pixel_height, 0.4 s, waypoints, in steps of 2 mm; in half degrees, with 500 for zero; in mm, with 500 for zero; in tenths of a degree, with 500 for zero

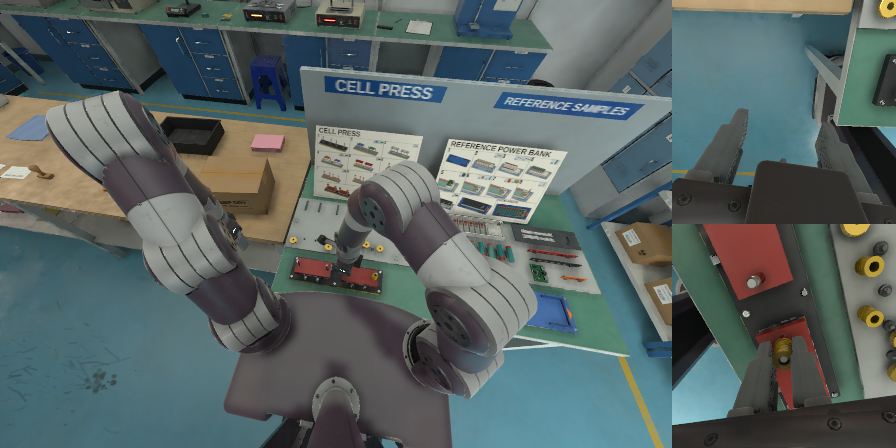R 35 732 273, 0 100 0, 32 0 95, 18. L -330 648 331, 0 100 1, 95 1 -32, 67. Base. Camera 1640, 0 85 53, 100 0 0

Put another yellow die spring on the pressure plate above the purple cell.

R345269449500500500495 L233241496 B500500500
